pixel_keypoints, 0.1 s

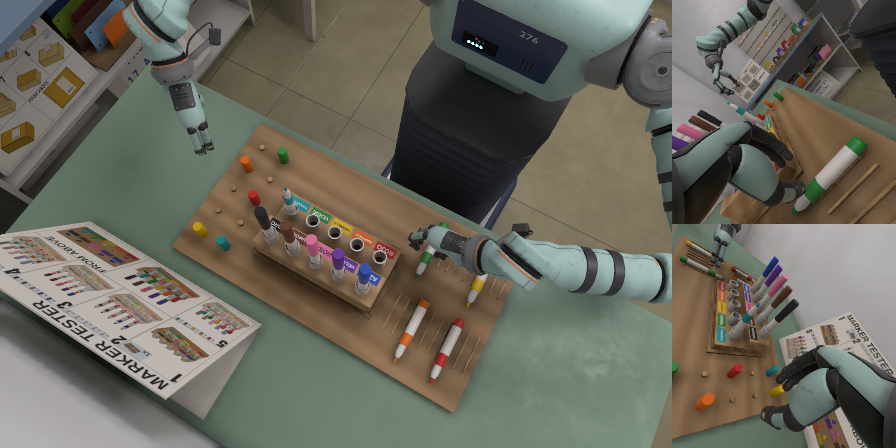R -231 -157 849, 2 34 94, 23 91 -33, 30, tips 13 18 105, 18 61 106, 4 61 105. L 173 46 891, -16 29 94, 85 52 -2, 26, tips 13 -20 104, 18 -59 105, 4 -59 106. Base. Camera 922, -2 -34 -94

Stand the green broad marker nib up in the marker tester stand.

R348307500367351499371383501t500501499i500499500m500500500 L618518505605550507582529507t500500500i500500500m500500500 B500500500
